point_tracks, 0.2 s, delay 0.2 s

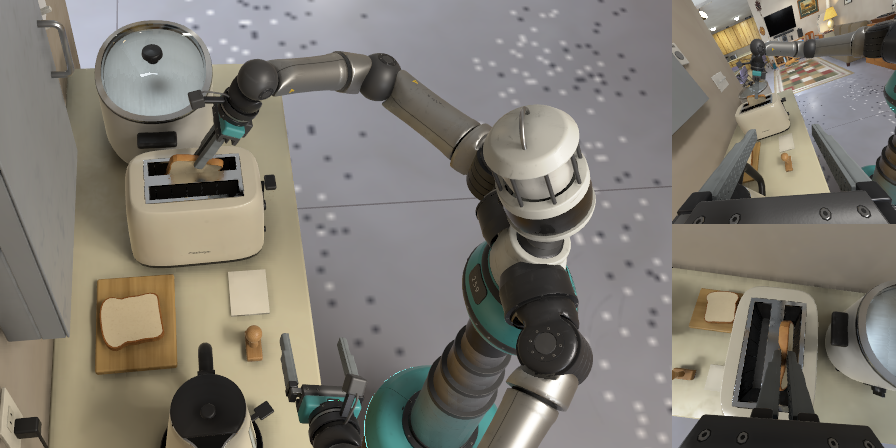R -257 -123 1548, -54 54 64, -18 -82 54, 8. L -33 182 1237, -19 -60 78, 94 12 32, 80. Camera 2356, 10 -55 -83
0: (228.0, 118.2, 1.471)
1: (199.7, 163.8, 1.540)
2: (198.3, 152.3, 1.555)
10: (327.5, 405.4, 1.144)
11: (344.5, 345.9, 1.253)
12: (281.4, 341.3, 1.222)

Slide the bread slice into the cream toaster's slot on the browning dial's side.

0: (226.9, 118.8, 1.471)
1: (198.7, 164.6, 1.540)
2: (197.2, 152.7, 1.556)
10: (327.5, 405.5, 1.144)
11: (344.4, 346.0, 1.253)
12: (281.4, 341.4, 1.222)
